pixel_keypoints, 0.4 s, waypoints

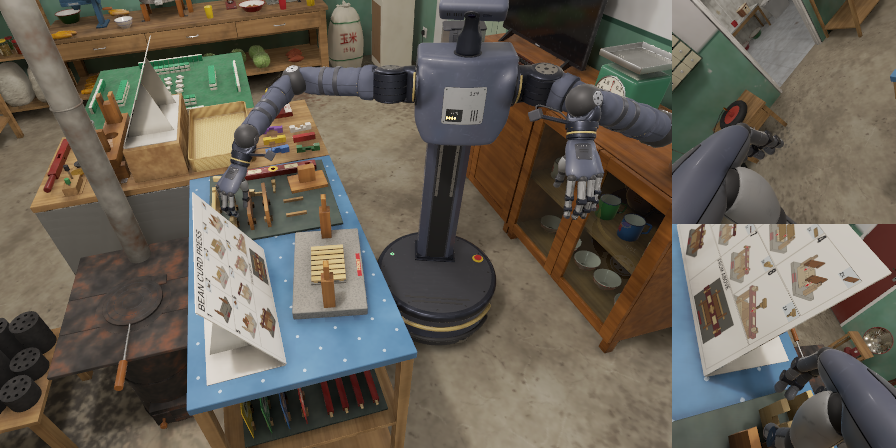R -300 -49 1366, 5 76 65, -53 57 -63, 34, tips 15 22 124, 24 71 125, 6 71 125, -10 40 66, -21 39 59. L 537 -61 1036, 5 75 66, 13 -66 74, 96, tips 15 12 123, 21 -106 124, 4 -106 125, -13 -107 122, -28 -104 102. Base. Camera 957, -5 -75 -65

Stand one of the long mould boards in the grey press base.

R378416520395457515377467523t500499500i501500501m500500500r500500500l500500500 L741395500 B500500500
